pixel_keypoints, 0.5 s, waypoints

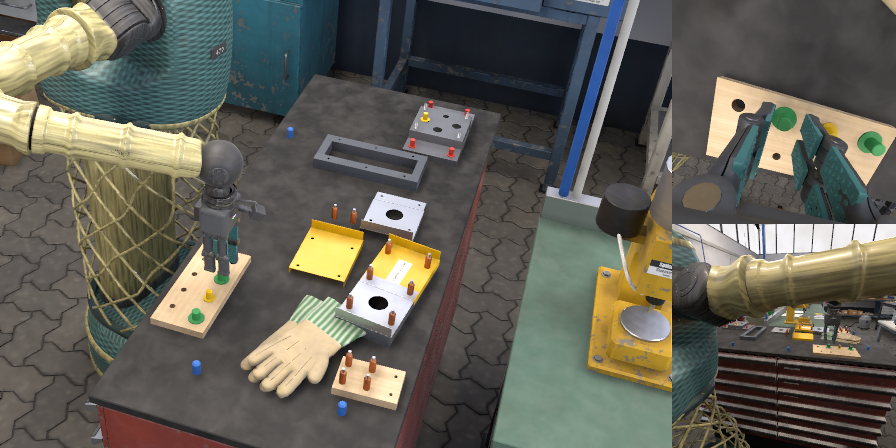R -228 70 1722, -7 78 62, -31 57 -76, 30. Base. Camera 1214, 7 -78 -62

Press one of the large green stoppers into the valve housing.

R384496511391556510381578510 B500500500
